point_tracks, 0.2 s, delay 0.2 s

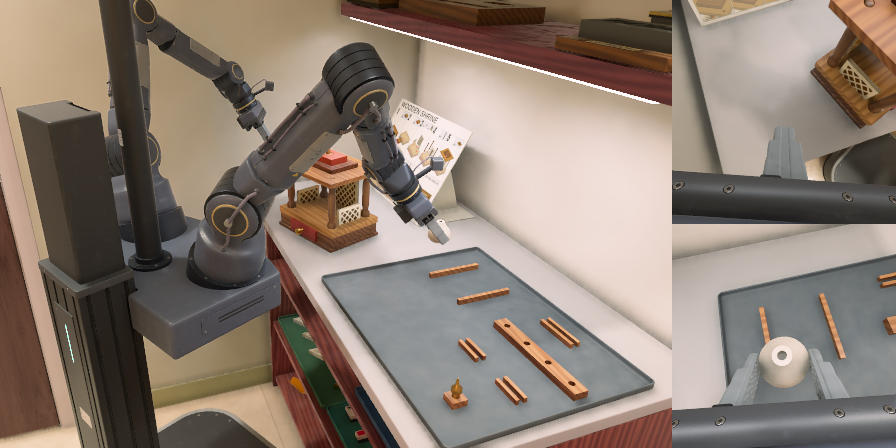R 227 19 1316, 58 67 46, 22 41 -88, 49. L -190 -237 1728, 49 78 38, -4 46 -89, 0. Base. Camera 707, 1 -91 -42
0: (408.4, 194.2, 1.261)
1: (431.0, 225.1, 1.347)
2: (442.7, 238.2, 1.286)
10: (247.5, 107.2, 1.682)
11: (269.7, 143.4, 1.719)
12: (270.6, 141.1, 1.737)
base: (0.000, 0.000, 0.000)

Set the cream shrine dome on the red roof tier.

0: (380.7, 167.7, 1.293)
1: (397.9, 197.6, 1.389)
2: (412.9, 206.4, 1.342)
10: (247.5, 107.3, 1.682)
11: (269.6, 143.5, 1.720)
12: (270.5, 141.2, 1.737)
